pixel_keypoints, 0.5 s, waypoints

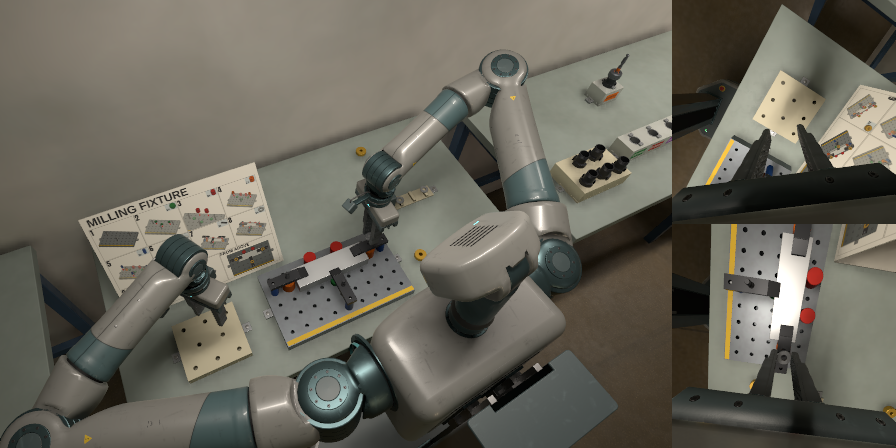R 92 29 1196, -4 55 84, -44 -76 48, 25. L -283 204 1025, -4 55 83, -91 -36 20, 48. Base. Camera 1136, 4 -55 -83

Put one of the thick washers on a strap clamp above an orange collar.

R538478505536522510531512500 L363599500 B500500500
